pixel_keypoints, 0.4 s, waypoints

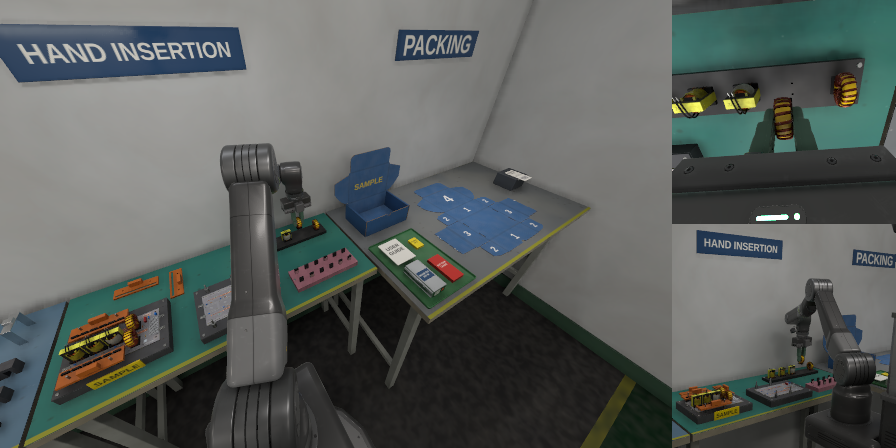R -157 -8 988, 0 78 62, 86 -32 41, 19. Base. Camera 701, 0 -78 -62

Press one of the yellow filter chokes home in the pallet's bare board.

R443467408445507418450504412 B500500500
